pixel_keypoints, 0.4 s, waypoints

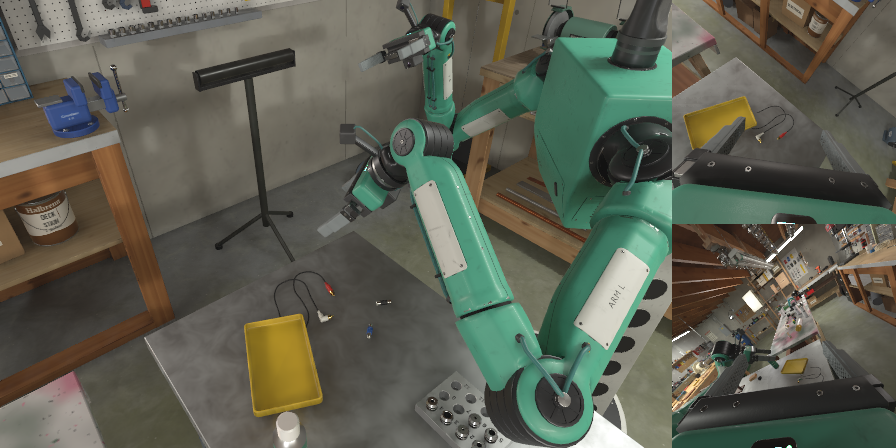R 103 -359 1031, -67 51 -54, -64 -3 77, 110. L 4 -30 836, -58 41 70, 35 -65 68, 110. Camera 750, -1 -79 -61

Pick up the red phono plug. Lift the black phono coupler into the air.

R577229500568243500525264500 L573478645532505609534569604
